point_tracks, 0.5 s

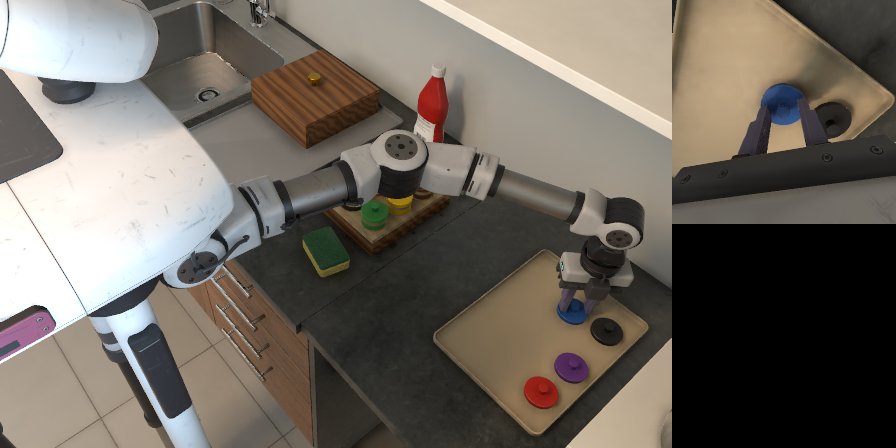R 444 149 1106, -1 67 74, 99 9 -7, 34. Base. Camera 951, 1 -67 -75
0: (597.5, 263.4, 1.016)
1: (560.7, 302.2, 1.107)
2: (590.6, 305.1, 1.104)
base: (0.000, 0.000, 0.000)

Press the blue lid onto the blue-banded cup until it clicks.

0: (596.2, 264.9, 1.019)
1: (569.1, 304.4, 1.109)
2: (580.2, 305.4, 1.108)
